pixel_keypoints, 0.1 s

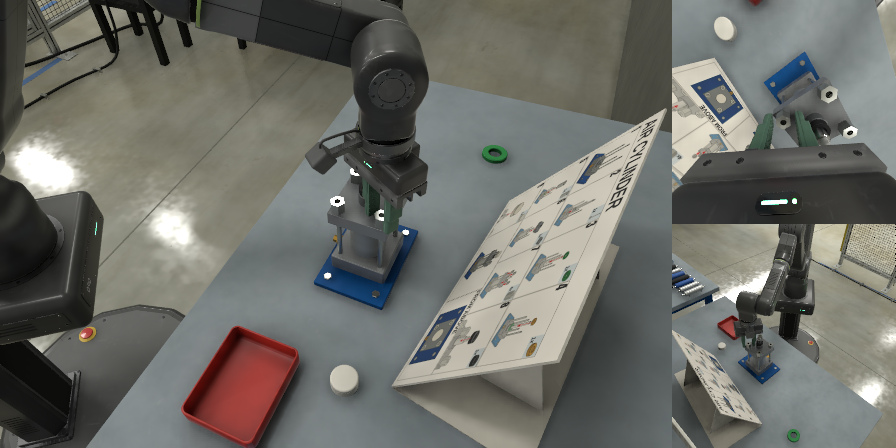R 63 -12 671, 4 66 75, -57 -61 56, 31. Base. Camera 660, -4 -65 -76

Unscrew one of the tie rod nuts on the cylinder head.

R547388501549493514540480488 B500500500
